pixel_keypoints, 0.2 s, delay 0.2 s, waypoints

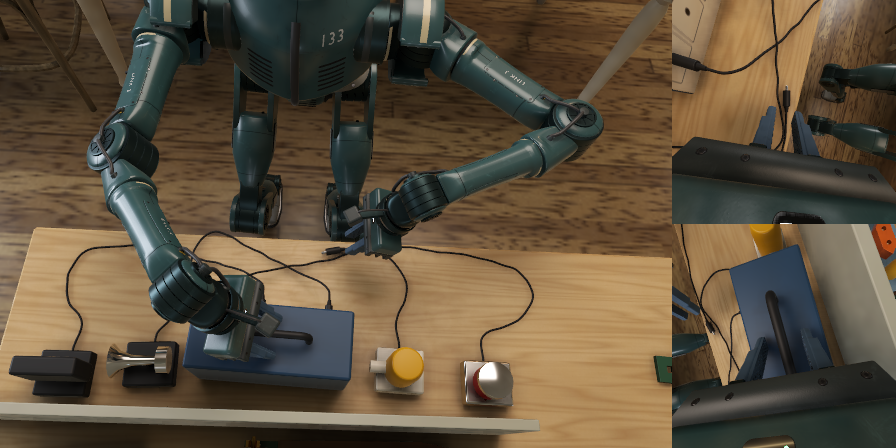R -102 172 798, 41 43 80, -14 90 -41, 47. L 31 33 966, -50 35 79, -1 -91 41, 23. Base. Camera 959, 6 -41 -91

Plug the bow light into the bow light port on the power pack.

R391634518439633517431700516 L538490541503517531507544535 B500500500
